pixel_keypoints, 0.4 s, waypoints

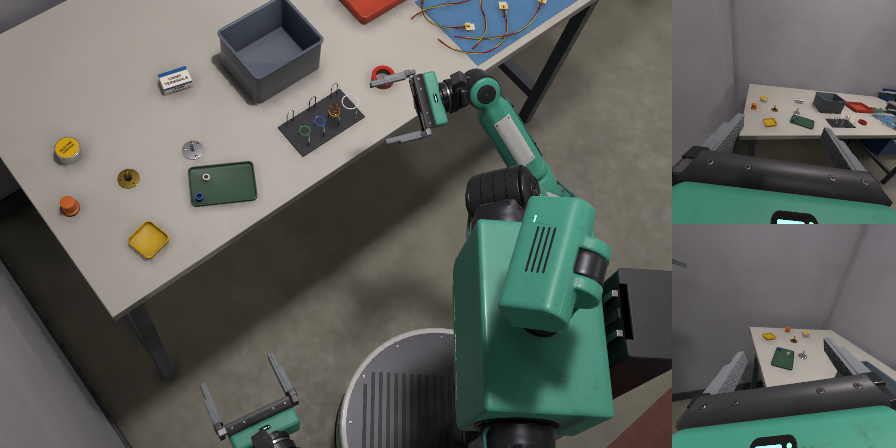R 97 -228 1587, -96 25 -12, -25 -97 0, 110. L -160 253 1291, -45 -77 46, 89 -37 25, 110. Camera 1596, 8 -41 -91

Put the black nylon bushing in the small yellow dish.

R593315502543366502532304502
